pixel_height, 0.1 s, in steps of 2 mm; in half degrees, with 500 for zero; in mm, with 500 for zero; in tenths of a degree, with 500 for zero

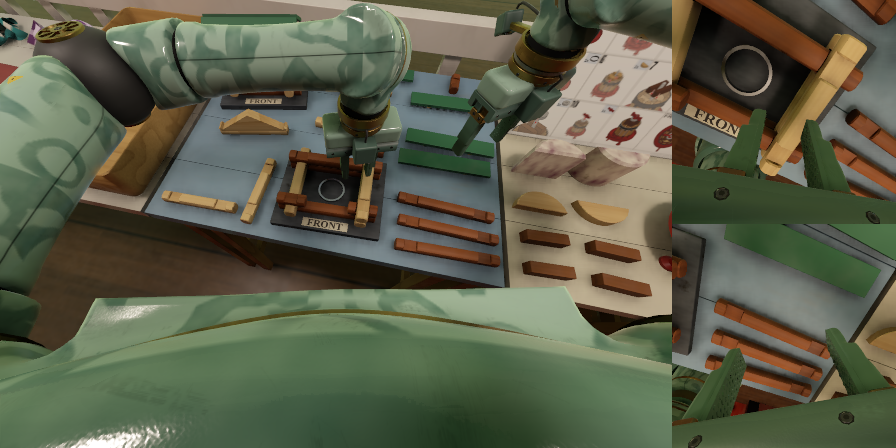R 249 317 290, 0 100 -3, 92 2 39, 72. L 39 372 267, 2 100 1, 99 -2 13, 33. Base. Camera 1324, 0 92 39, 100 0 0

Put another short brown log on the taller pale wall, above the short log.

R470137502499481501500 L349168477499481500500 B500500500
